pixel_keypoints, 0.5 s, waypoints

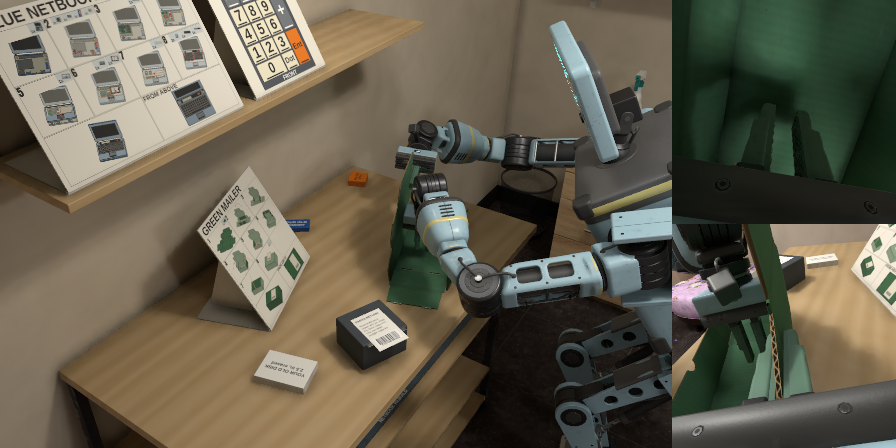R 201 -113 1829, -26 70 -66, -96 -19 19, 2. L 230 57 1783, 0 70 72, 96 19 -18, 17. Base. Camera 1075, -2 -83 -55

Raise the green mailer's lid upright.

R580396500574438500569437499 L590483493593532493579528493 B500500500
